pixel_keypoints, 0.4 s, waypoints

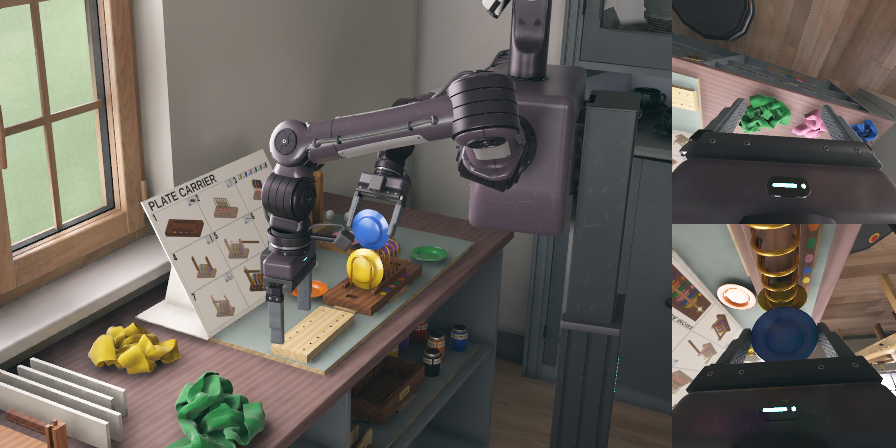R 81 7 2177, -30 94 -18, 87 18 -46, 93. L -71 150 1506, 0 93 36, -31 35 -88, 110. Base. Camera 973, 0 -93 -36

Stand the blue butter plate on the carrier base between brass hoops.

R549448506515513505555527507 L453536500440667500469614500 B500500500
